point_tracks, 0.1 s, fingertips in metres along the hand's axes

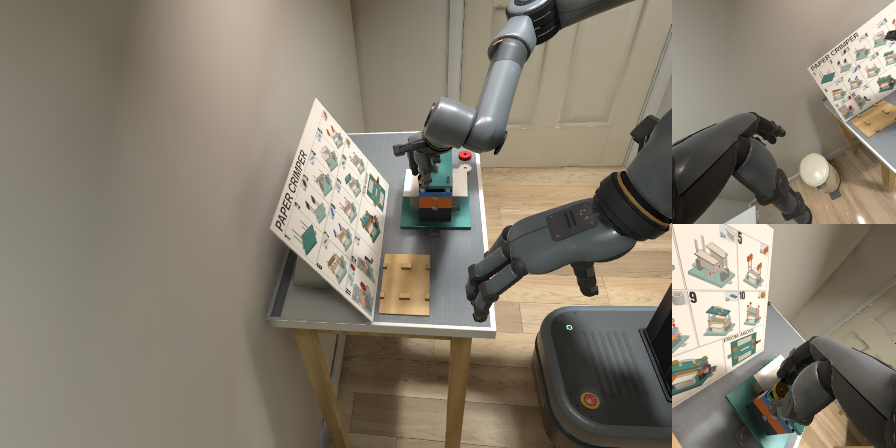R 185 -105 1033, 13 71 69, -15 -68 72, 30, tips 16 23 124, 26 69 124, 6 70 125, -13 40 65. L 220 71 537, 14 71 69, 99 -4 -16, 96, tips 17 13 122, 29 -106 123, 6 -107 125, -18 -107 121. Base. Camera 1609, -14 -71 -69
0: (420.7, 127.0, 0.950)
1: (424.3, 181.4, 1.015)
2: (417.7, 167.4, 1.051)
3 thumb: (0.016, 0.023, 0.124)
4 index: (0.026, 0.069, 0.124)
5 middle: (0.006, 0.070, 0.125)
6 ring: (-0.013, 0.040, 0.065)
10: (549.8, 208.2, 0.453)
11: (586.8, 285.5, 0.527)
12: (477.7, 287.1, 0.546)
13 thumb: (0.017, 0.013, 0.122)
14 index: (0.029, -0.106, 0.123)
15 middle: (0.006, -0.107, 0.125)
16 ring: (-0.018, -0.107, 0.121)
base: (0.000, 0.000, 0.000)

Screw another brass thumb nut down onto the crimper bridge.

0: (421.1, 125.9, 0.950)
1: (429.4, 178.8, 1.017)
2: (413.6, 168.2, 1.049)
6 ring: (-0.013, 0.040, 0.066)
10: (550.6, 206.9, 0.454)
11: (587.3, 284.4, 0.528)
12: (478.2, 286.0, 0.546)
